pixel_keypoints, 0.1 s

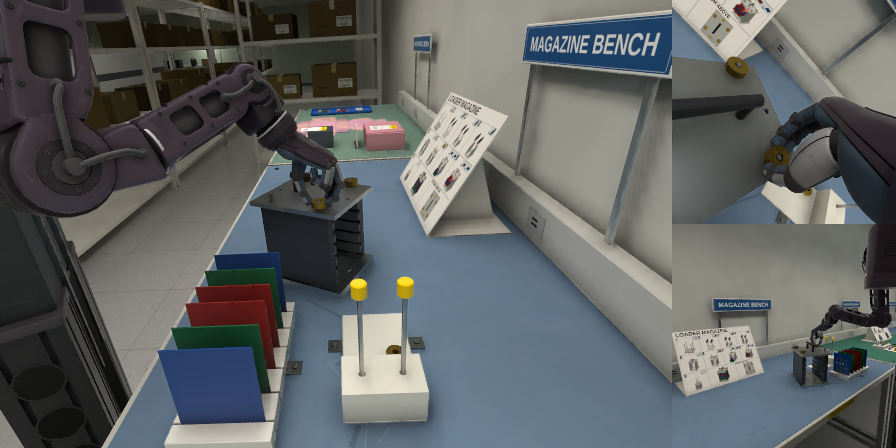R -29 -42 632, 6 90 43, 99 -9 7, 19, tips 15 23 104, 21 54 105, 5 56 106, -9 36 47, -18 35 43. Base. Camera 415, -6 -90 -43

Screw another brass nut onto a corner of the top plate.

R476353498468463498494460499t500498500i500502500m500502500r500499500l500500500 B500500500
